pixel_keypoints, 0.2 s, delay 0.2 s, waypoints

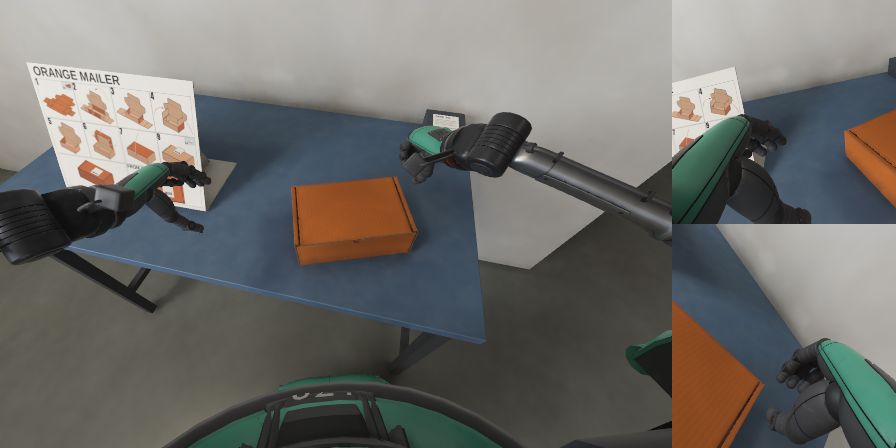R 160 -113 561, -2 39 92, -30 -88 37, 31, tips 16 26 124, 21 71 125, 4 73 125, -13 73 122, -27 75 109. L -248 -39 485, 40 30 87, 8 93 -36, 80, tips 15 1 124, 21 -94 126, 4 -95 126, -13 -94 122, -28 -95 107. Base. Head -5 50. Camera 549, 1 -59 -81

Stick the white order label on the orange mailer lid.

R612348607593409606590374591t500495501i500501500m500500501r500500500l500500500 L294420501361507498366429502t500500500i500500500m500499500r500500500l500500500 B500500500 E501500
